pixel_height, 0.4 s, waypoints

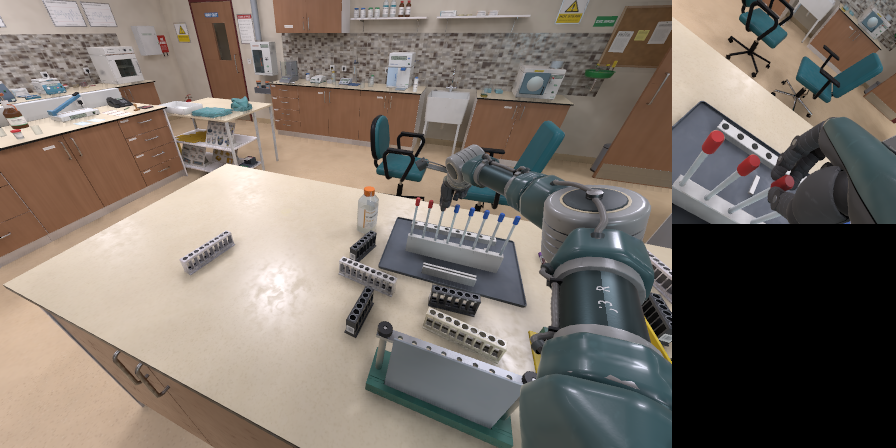R 333 445 712, 2 100 6, 37 -6 93, 4, tips 16 39 123, 22 60 124, 3 58 121, -10 40 66, -21 39 59. Base. Head -29 35. Camera 656, 0 58 81, 100 0 0

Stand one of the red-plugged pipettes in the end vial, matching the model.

R445197242500500500496t500510496i500494498m501496498r500500500l500500500 B500500500 E501499
